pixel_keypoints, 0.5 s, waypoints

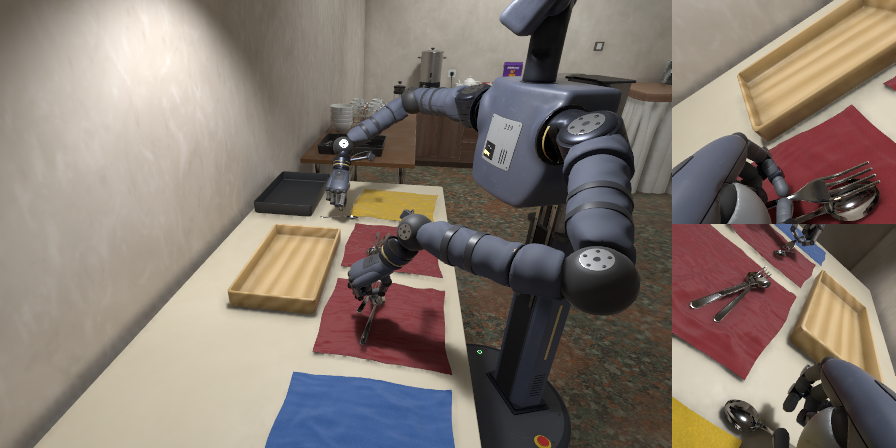R 24 -53 1399, 1 90 44, -19 43 -88, 8, tips 17 30 107, 18 63 108, 7 43 74, -9 40 66, -21 39 60. L 75 168 911, 10 83 55, 98 2 -20, 0, tips 18 -36 106, 19 -53 108, 7 -44 64, -10 -42 57, -22 -41 52. Base. Camera 1409, -1 -90 -44

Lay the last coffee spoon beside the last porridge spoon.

R505429501506474504505481497t500500500i500500500r500500500l500500500 L528547503536607502525607504t501496499i500503498m500500500r500501500l500500500
